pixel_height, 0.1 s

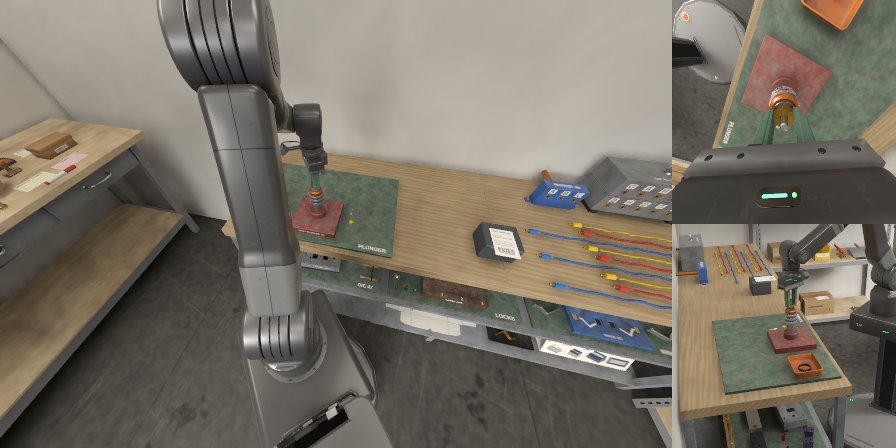R -74 513 605, 0 100 0, -32 0 95, 26. Base. Camera 708, 0 77 63, 100 0 0

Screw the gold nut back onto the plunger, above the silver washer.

R314182195500555500496 B500500500
